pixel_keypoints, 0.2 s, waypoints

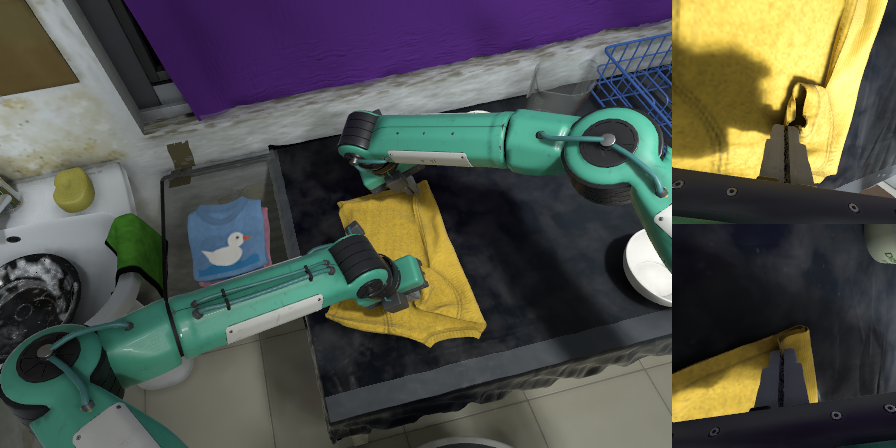R 156 -73 926, 53 35 77, 82 -45 -36, 2. L 135 124 802, 51 31 80, 83 -40 -38, 2. Base. Camera 1536, -6 -53 -85

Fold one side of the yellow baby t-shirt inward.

R548408501570449499578444502 L543582503576600503568605501 B500500500
